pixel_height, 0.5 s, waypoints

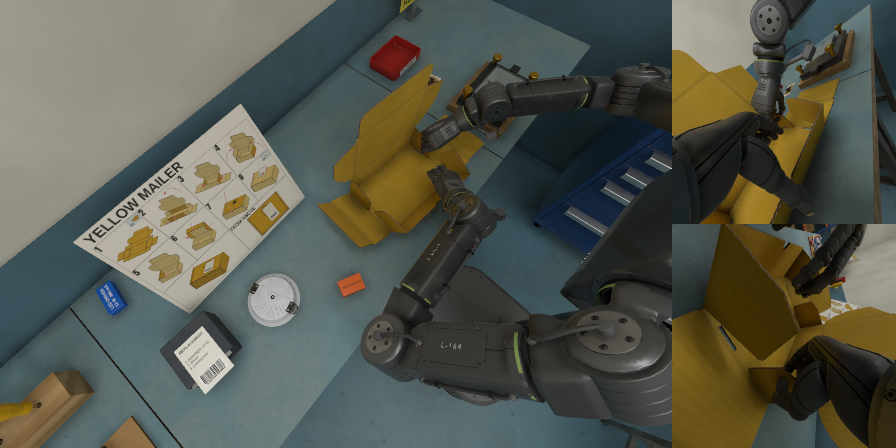R 234 755 548, -34 86 38, -75 0 -66, 0, tips 15 33 90, 16 45 92, 6 38 52, -9 36 47, -18 35 42. L 257 727 384, -2 97 24, 8 24 -97, 81, tips 12 10 103, 17 -89 104, 4 -89 105, -10 -90 102, -23 -88 86. Base. Camera 800, -3 93 38, 100 3 0

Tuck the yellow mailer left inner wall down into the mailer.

R423145041514500512501t503522483i506477478m500500500r500500500l500500500 L426176076500500500499t500500500m500501500r500500500l500500500 B500500500
